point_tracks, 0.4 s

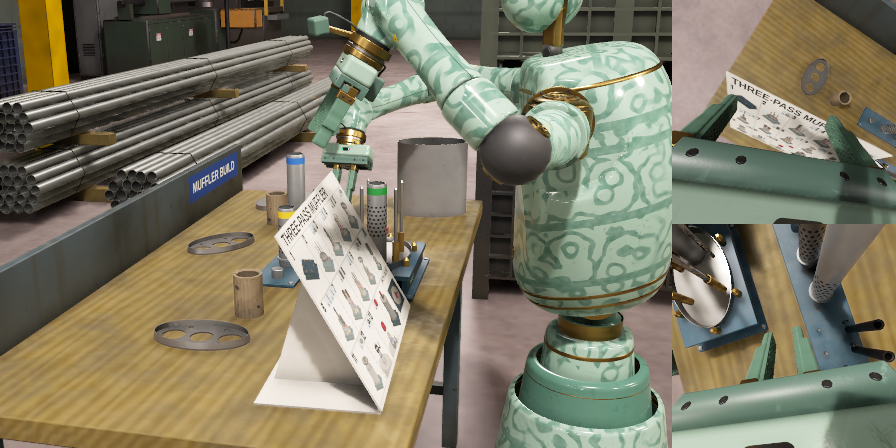R 12 -63 1931, -16 96 -21, -94 -8 33, 23. L -25 -138 1262, -51 84 20, -8 -27 96, 110. Base. Camera 602, -1 -96 -28
0: (348.6, 146.0, 1.956)
1: (349.2, 196.3, 1.923)
2: (331.6, 194.9, 1.938)
10: (359.9, 59.9, 1.238)
11: (316.0, 123.3, 1.324)
12: (321.1, 137.9, 1.199)
base: (0.000, 0.000, 0.000)

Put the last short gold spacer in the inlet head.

0: (348.0, 141.4, 2.026)
1: (334.7, 189.1, 2.003)
2: (323.6, 186.0, 2.034)
10: (360.1, 59.9, 1.238)
11: (316.1, 123.3, 1.324)
12: (321.3, 137.8, 1.199)
